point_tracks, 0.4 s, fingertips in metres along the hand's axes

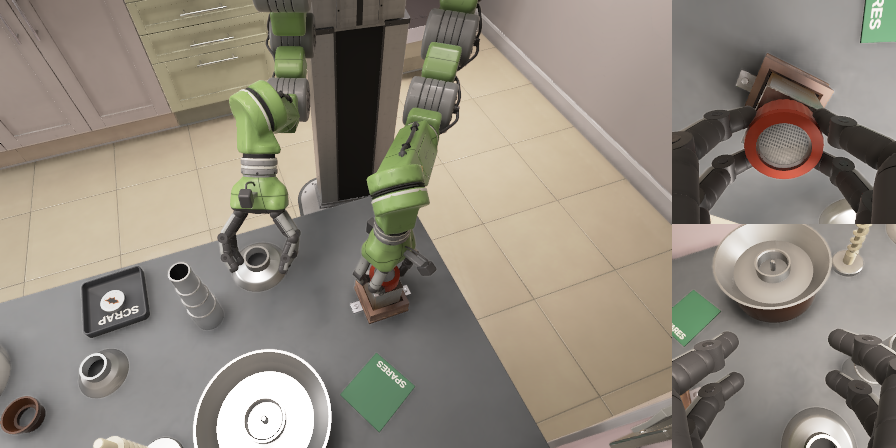R -129 65 721, -2 98 21, -100 -3 5, 68, tips 18 -42 147, 18 42 147, -18 42 147, -18 -42 147. L 93 97 805, 2 57 82, -72 57 -39, 40, tips 18 28 146, 18 -28 145, -18 -28 145, -18 28 145. Base. Camera 828, -2 -57 -82
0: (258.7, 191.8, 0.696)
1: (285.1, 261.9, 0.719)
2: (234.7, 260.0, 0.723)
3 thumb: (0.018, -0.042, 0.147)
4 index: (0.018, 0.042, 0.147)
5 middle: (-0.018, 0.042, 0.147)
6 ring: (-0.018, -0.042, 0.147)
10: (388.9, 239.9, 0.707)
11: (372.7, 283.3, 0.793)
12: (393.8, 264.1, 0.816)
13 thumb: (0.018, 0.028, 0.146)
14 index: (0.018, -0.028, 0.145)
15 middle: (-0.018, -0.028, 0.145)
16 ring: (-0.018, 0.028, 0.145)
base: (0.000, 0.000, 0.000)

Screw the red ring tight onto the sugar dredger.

0: (258.8, 191.8, 0.696)
1: (285.2, 262.0, 0.719)
2: (234.7, 260.0, 0.723)
3 thumb: (0.018, -0.043, 0.147)
5 middle: (-0.018, 0.042, 0.146)
6 ring: (-0.018, -0.041, 0.147)
10: (388.7, 240.3, 0.707)
11: (378.6, 278.1, 0.800)
12: (387.8, 269.6, 0.810)
13 thumb: (0.019, 0.020, 0.144)
14 index: (0.019, -0.015, 0.142)
15 middle: (-0.017, -0.015, 0.142)
16 ring: (-0.017, 0.016, 0.142)
